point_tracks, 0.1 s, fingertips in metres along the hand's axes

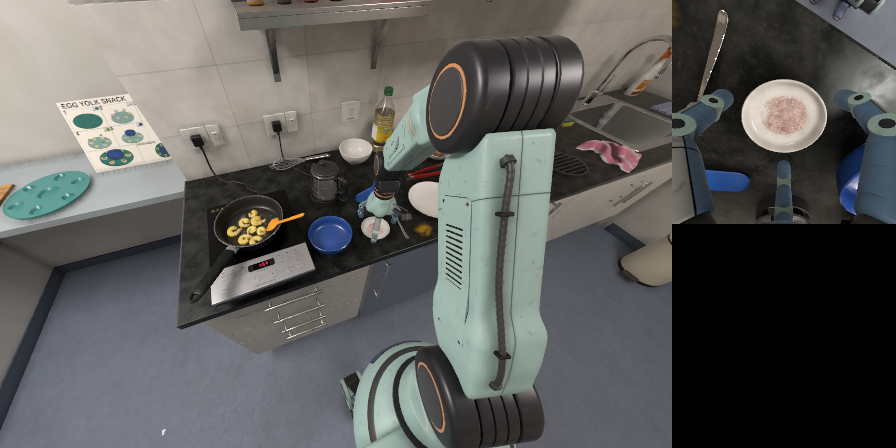R 139 2 777, 0 62 79, -96 22 -18, 115, tips 0 -66 146, 57 33 147, -57 33 147. Base. Head -20 52. Camera 646, 0 -62 -78
0: (381.0, 199.5, 0.682)
1: (393.0, 219.5, 0.789)
2: (356.8, 228.1, 0.765)
3 thumb: (0.000, -0.066, 0.146)
4 index: (0.057, 0.033, 0.147)
5 middle: (-0.057, 0.033, 0.147)
base: (0.000, 0.000, 0.000)
head: (-0.351, 0.901)

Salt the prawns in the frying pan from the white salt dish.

0: (380.1, 203.3, 0.695)
1: (392.1, 222.3, 0.802)
2: (356.4, 230.9, 0.778)
4 index: (0.057, 0.033, 0.146)
5 middle: (-0.057, 0.033, 0.146)
